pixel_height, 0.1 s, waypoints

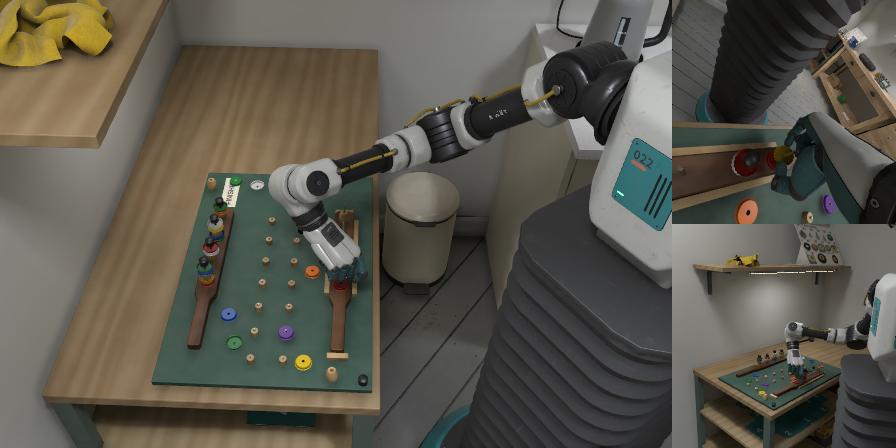R 14 990 836, 0 100 -1, 79 0 -61, 14, tips 16 26 107, 17 66 108, 6 44 64, -10 42 57, -21 41 52. Base. Camera 1048, 0 71 70, 100 0 0

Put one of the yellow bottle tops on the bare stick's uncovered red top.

R341281039500499499486t499502499i501495498m500500500r500500500l501500500 B500500500
